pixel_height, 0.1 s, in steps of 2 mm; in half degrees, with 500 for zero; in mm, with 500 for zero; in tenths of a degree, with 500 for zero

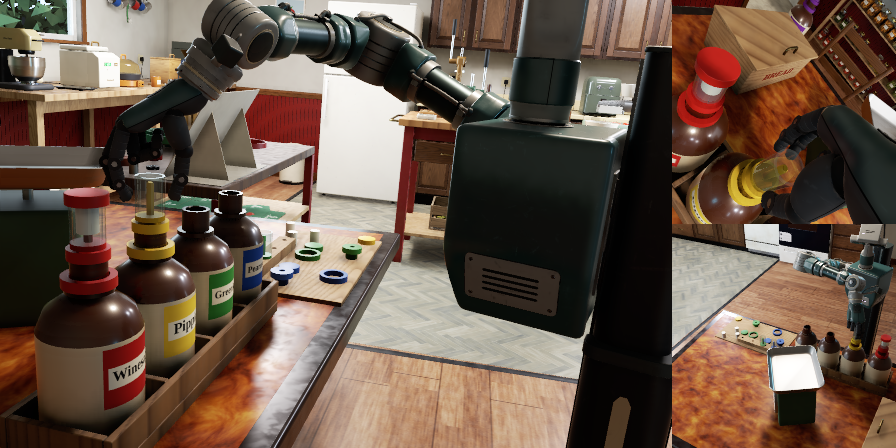R -216 169 747, 0 100 -1, -98 0 -21, 41, tips 15 19 125, 24 75 126, 6 75 125, -10 41 60, -22 41 55. Base. Camera 1202, 2 25 97, 100 -7 0

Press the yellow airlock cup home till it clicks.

R149183520500500500501t500499500i500500500m500500500r500498503l501498503
